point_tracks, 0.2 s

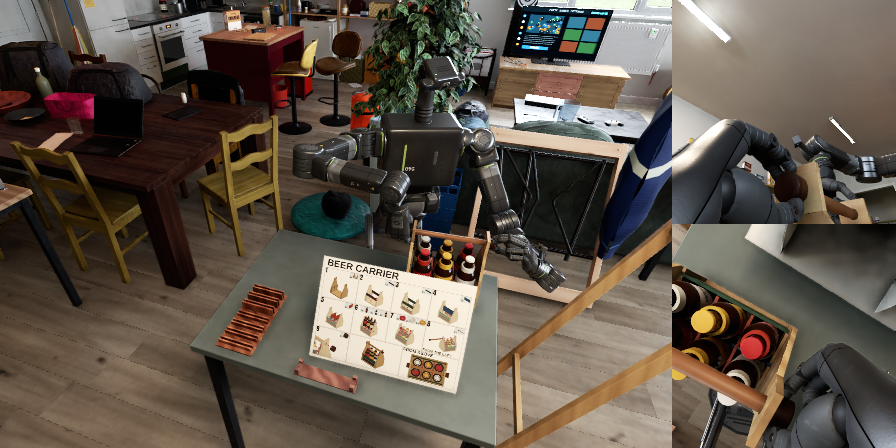R 237 22 1268, 39 11 92, -17 98 -4, 14, tips 15 26 124, 16 66 125, 6 44 63, -10 42 56, -22 42 51. L 495 64 1221, -96 -18 20, 5 61 79, 23, tips 16 -29 124, 24 -66 125, 7 -67 125, -10 -43 56, -22 -42 51. Base. Camera 993, 1 -81 -59
0: (399.6, 226.1, 1.158)
1: (409.3, 224.6, 1.268)
2: (407.6, 234.9, 1.267)
3: (0.015, 0.026, 0.124)
4: (0.016, 0.066, 0.125)
5: (0.006, 0.044, 0.063)
6: (-0.010, 0.042, 0.056)
7: (-0.022, 0.042, 0.051)
10: (535.3, 251.0, 1.197)
11: (492.4, 247.5, 1.238)
12: (496.1, 239.6, 1.204)
13: (0.016, -0.029, 0.124)
14: (0.024, -0.066, 0.125)
15: (0.007, -0.067, 0.125)
16: (-0.010, -0.043, 0.056)
17: (-0.022, -0.042, 0.051)
base: (0.000, 0.000, 0.000)

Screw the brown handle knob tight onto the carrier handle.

0: (399.2, 227.7, 1.157)
1: (408.7, 227.1, 1.267)
2: (407.7, 233.2, 1.267)
3: (0.019, 0.060, 0.111)
4: (0.021, 0.033, 0.111)
10: (535.4, 251.4, 1.196)
11: (493.0, 246.7, 1.231)
12: (495.4, 240.7, 1.211)
13: (0.019, -0.061, 0.111)
14: (0.021, -0.048, 0.118)
15: (0.006, -0.051, 0.119)
16: (-0.011, -0.043, 0.056)
